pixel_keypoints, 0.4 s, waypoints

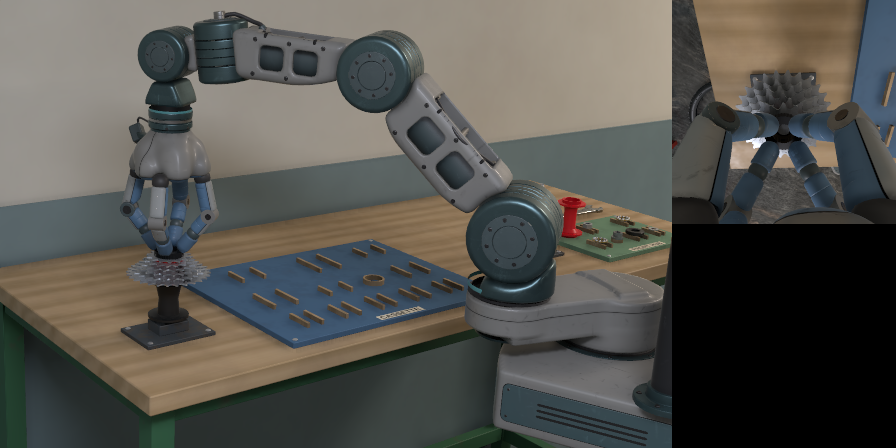R -233 23 1566, -5 96 28, 99 9 -12, 21, tips 0 -20 155, 20 0 155, 0 20 155, -20 0 156. Base. Camera 605, 5 -96 -28

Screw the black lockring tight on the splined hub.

R334404501325527501343530501t500509496i482500491m500483491r519500490 B500500500
